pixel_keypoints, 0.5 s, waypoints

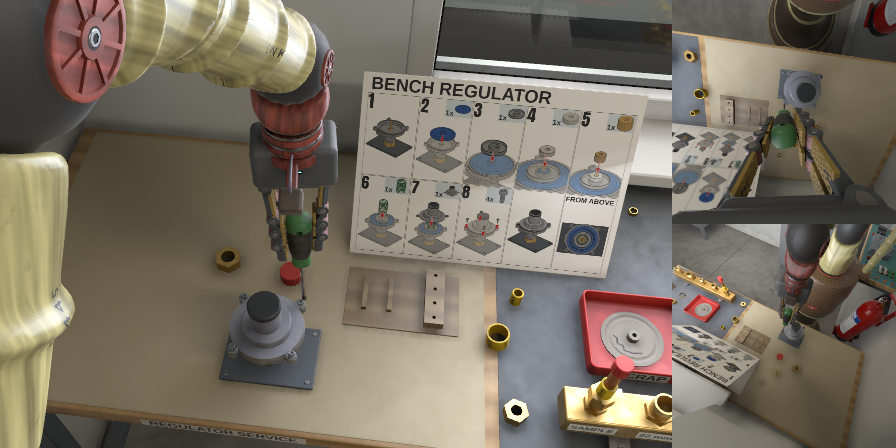R -45 16 868, 0 61 79, -100 4 -3, 30. Camera 950, 1 -61 -79

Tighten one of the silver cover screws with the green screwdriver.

R456423498465536484454500512
